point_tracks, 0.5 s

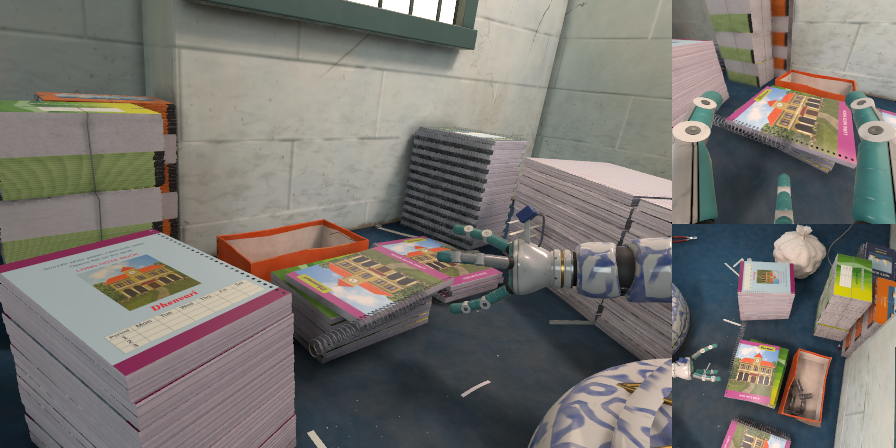R 204 70 750, -90 0 43, 42 24 88, 142, tips 0 -82 147, 71 41 147, -71 41 147. Camera 480, 9 -94 -33
0: (530.3, 266.7, 0.699)
1: (444.6, 255.8, 0.679)
2: (461.4, 270.6, 0.821)
3: (0.000, -0.082, 0.147)
4: (0.071, 0.041, 0.147)
5: (-0.071, 0.041, 0.147)

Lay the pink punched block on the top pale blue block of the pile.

0: (530.8, 269.6, 0.697)
1: (444.4, 258.7, 0.679)
2: (462.5, 274.8, 0.820)
